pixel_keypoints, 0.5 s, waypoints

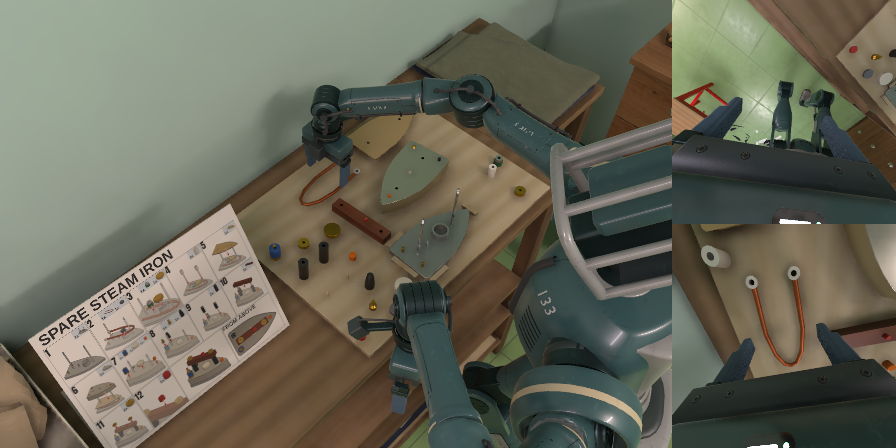R -19 -122 1732, 0 61 79, 76 52 -39, 87. L 115 237 1199, 0 61 79, 30 -76 58, 110. Base. Camera 1361, 0 -61 -79

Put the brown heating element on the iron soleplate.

R490377515474413514507448514 L577665500 B500500500
